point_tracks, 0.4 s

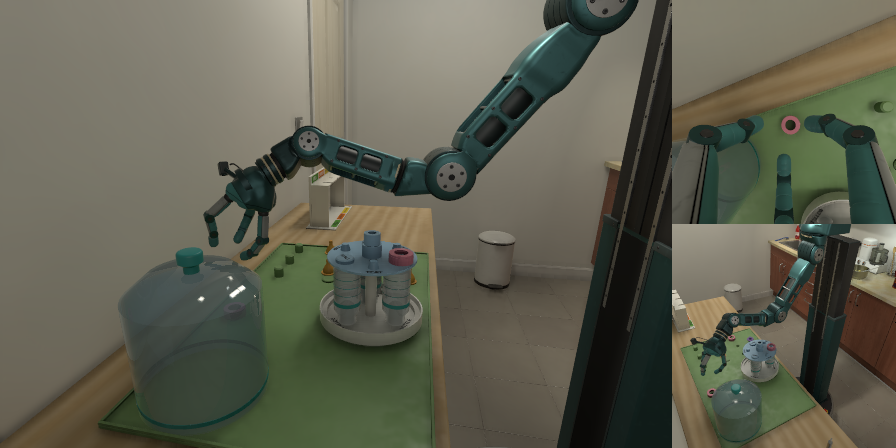R -204 38 758, -41 86 31, 81 19 55, 55, tips 0 -36 152, 31 18 152, -31 18 152. Base. Camera 421, -1 -96 -30
0: (253.2, 188.8, 0.720)
1: (213.5, 239.0, 0.737)
2: (250.1, 245.3, 0.778)
3: (0.000, -0.036, 0.152)
4: (0.031, 0.018, 0.152)
5: (-0.031, 0.018, 0.152)
base: (0.000, 0.000, 0.000)

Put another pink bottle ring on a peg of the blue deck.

0: (250.3, 203.9, 0.728)
1: (213.4, 254.2, 0.748)
2: (250.1, 258.6, 0.788)
